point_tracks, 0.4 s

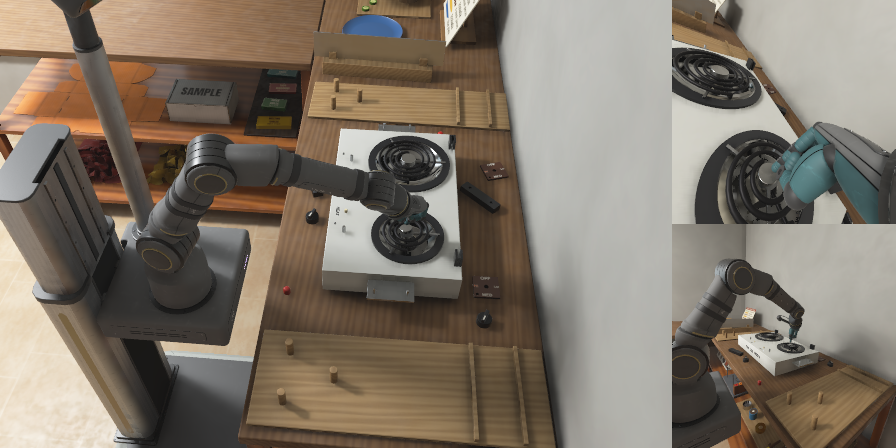R 157 -4 1372, -8 53 84, 92 -29 27, 0, tips 17 37 67, 14 40 105, 5 37 62. Base. Camera 1140, 0 -67 -74
0: (416.6, 189.6, 1.271)
1: (402.4, 222.4, 1.369)
2: (410.4, 219.8, 1.375)
3: (0.017, 0.037, 0.067)
4: (0.014, 0.040, 0.105)
5: (0.005, 0.037, 0.062)
base: (0.000, 0.000, 0.000)

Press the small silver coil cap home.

0: (411.1, 187.2, 1.290)
1: (402.3, 227.0, 1.377)
2: (410.3, 224.3, 1.382)
